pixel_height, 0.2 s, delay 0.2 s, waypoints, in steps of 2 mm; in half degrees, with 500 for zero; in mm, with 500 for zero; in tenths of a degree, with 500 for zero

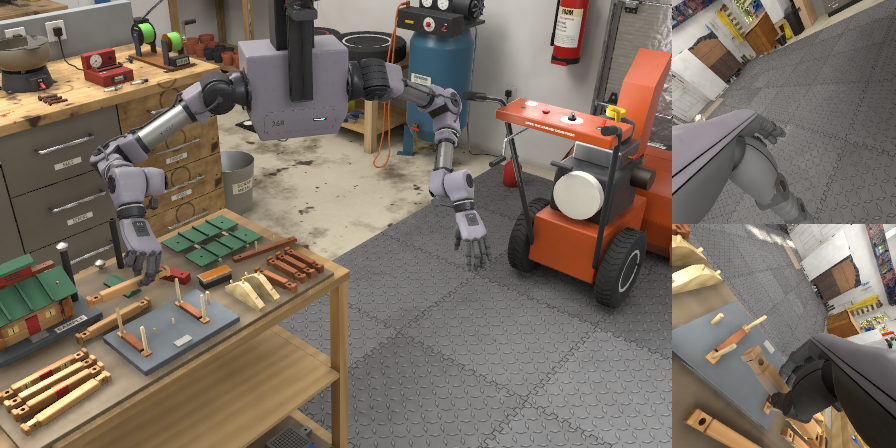R -458 874 1300, -27 94 -22, 72 4 -69, 12, tips 16 35 124, 22 62 125, 5 60 125, -12 43 56, -28 40 51. L 379 1086 1719, 0 100 0, -26 0 97, 96, tips 15 12 123, 26 -105 124, 5 -106 125, -16 -106 122, -40 -102 103. Base. Camera 1755, 0 49 87, 100 1 0

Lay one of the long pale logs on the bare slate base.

R156278434500499500489t505535482i498480492m500482491r500500500l500499500 L463256334500500500500 B500500500
